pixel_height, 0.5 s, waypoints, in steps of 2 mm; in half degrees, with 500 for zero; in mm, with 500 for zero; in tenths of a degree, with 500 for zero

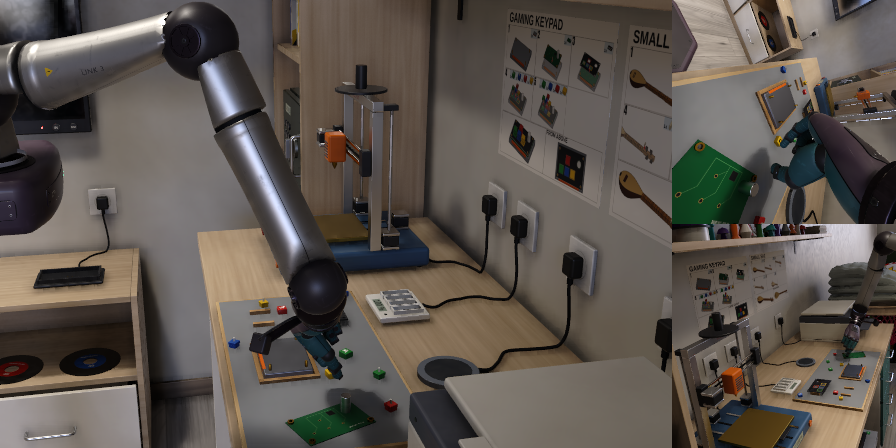R -10 597 1121, 39 89 22, -50 0 87, 16, tips 15 25 124, 15 68 125, 6 43 75, -10 40 66, -22 39 60. Base. Camera 1441, 0 31 95, 100 0 0

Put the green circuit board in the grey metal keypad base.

R344381420474493543501t500500500i500500500m500500500r500500500l501500499 B500500500
